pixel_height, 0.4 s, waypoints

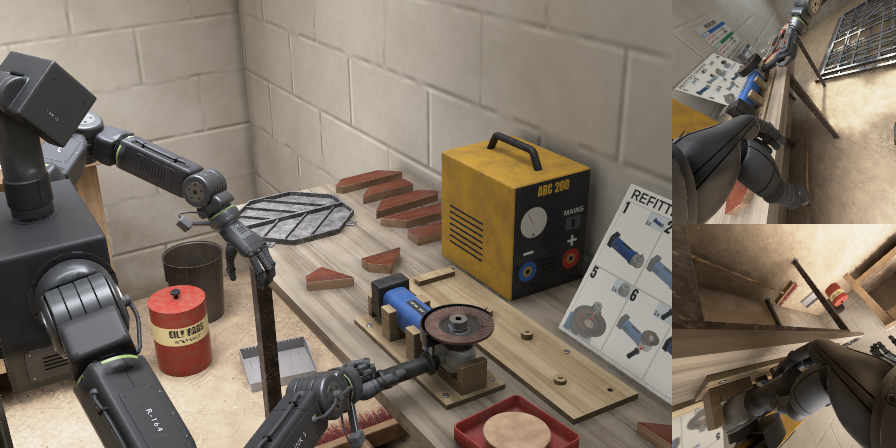R 54 814 1181, 89 1 46, -38 58 73, 20, tips 10 22 104, 21 52 105, 5 56 105, -8 34 49, -18 34 44. L -218 792 1505, 0 100 0, -84 0 55, 62, tips 13 -2 104, 17 -76 105, 3 -77 105, -10 -77 102, -23 -76 91. Base. Camera 856, -2 41 91, 100 5 0

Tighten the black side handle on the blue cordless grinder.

R393376041614501557485t508537482i496485494m499482492r500500500l500501499 L247279064500500500501t500500500i500500500r500500500l500498499 B500500500
